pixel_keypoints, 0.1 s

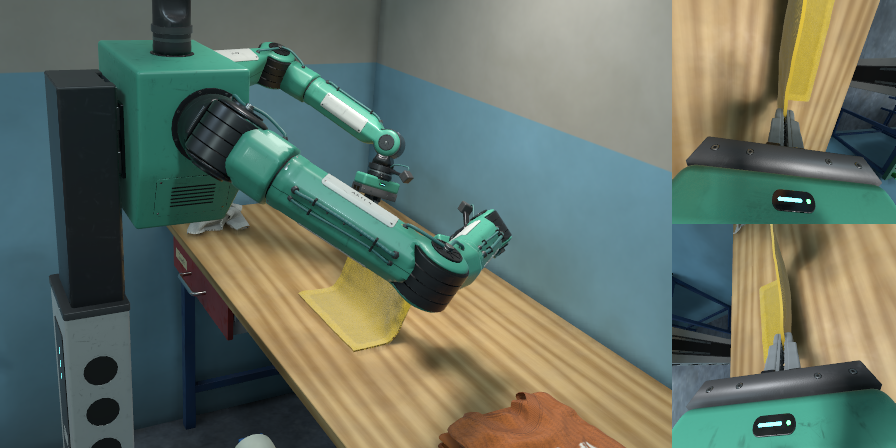R 192 99 1714, -58 40 71, 81 20 55, 3. L 71 -2 1935, -30 95 8, -82 -21 -54, 3. Base. Camera 1696, 6 -93 -37

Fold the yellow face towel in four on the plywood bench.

R625544507583572506593575508 L544439506526504506536508508 B500500500
